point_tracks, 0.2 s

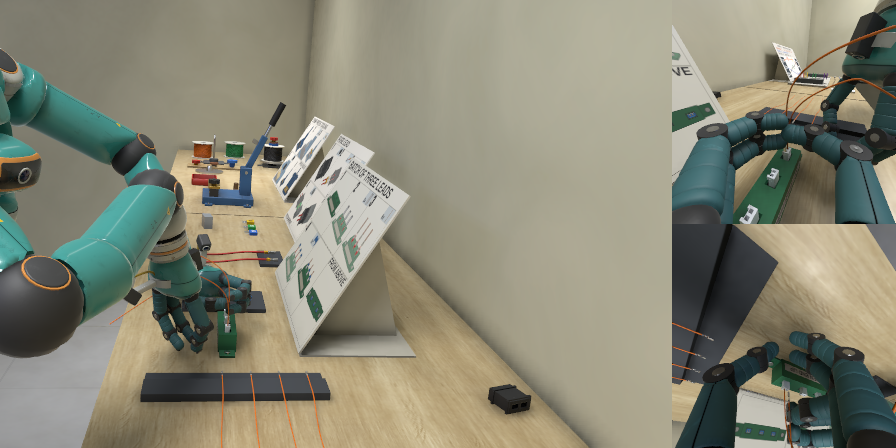R -217 172 985, 10 89 43, -76 -21 62, 10, tips 0 -14 145, 12 14 146, -12 13 146. L -164 126 1034, 56 23 -80, -83 8 -55, 0, tips 0 6 129, 12 -5 131, -12 -4 131. Base. Camera 435, 9 -97 -22
0: (171.8, 269.0, 0.933)
1: (195.3, 342.3, 0.975)
2: (182.5, 335.7, 0.994)
3: (0.000, -0.014, 0.145)
4: (0.012, 0.014, 0.146)
5: (-0.012, 0.013, 0.146)
10: (199.2, 280.9, 1.130)
11: (223.5, 305.2, 1.029)
12: (235.3, 303.2, 1.040)
13: (0.000, 0.006, 0.129)
14: (0.012, -0.005, 0.131)
15: (-0.012, -0.004, 0.131)
base: (0.000, 0.000, 0.000)

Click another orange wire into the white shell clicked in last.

0: (171.8, 269.0, 0.933)
1: (195.4, 342.4, 0.975)
2: (182.4, 335.7, 0.994)
5: (-0.012, 0.012, 0.146)
10: (198.0, 280.6, 1.128)
11: (222.3, 304.8, 1.027)
12: (234.1, 302.9, 1.038)
13: (0.000, 0.002, 0.127)
14: (0.012, -0.001, 0.129)
15: (-0.012, 0.001, 0.128)
